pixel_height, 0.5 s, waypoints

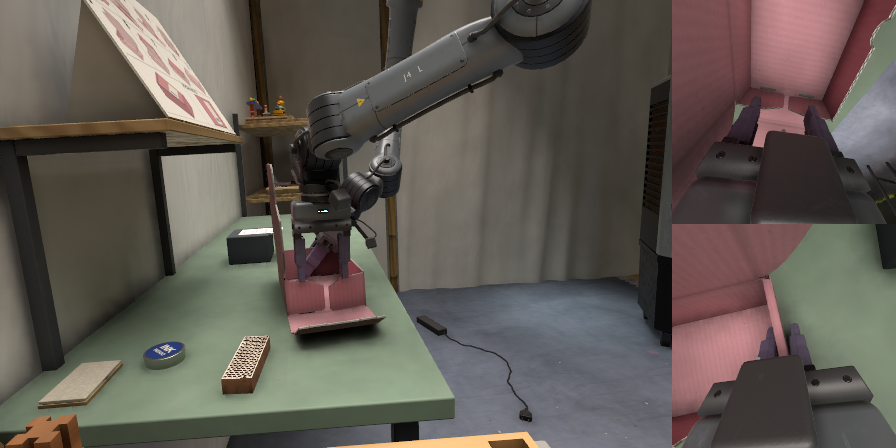R -82 244 863, -62 78 -3, -14 -8 99, 19. L -34 195 659, -3 100 -1, 98 3 20, 63. Base. Camera 268, -1 17 99, 100 6 0

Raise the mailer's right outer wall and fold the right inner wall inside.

R305272011501502504503 L326277062501500499502 B500500500
